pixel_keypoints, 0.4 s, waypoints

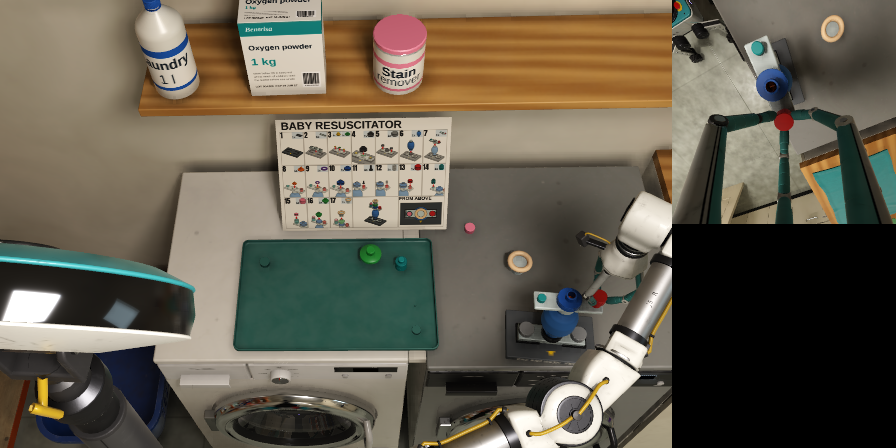R 541 148 1461, 4 54 84, 84 -48 27, 23, tips 0 -19 199, 17 9 199, -14 9 199. Base. Camera 1564, -4 -54 -84

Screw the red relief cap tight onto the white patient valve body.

R778565500754605505767608495t500514496i481489492m519490492 B500500500
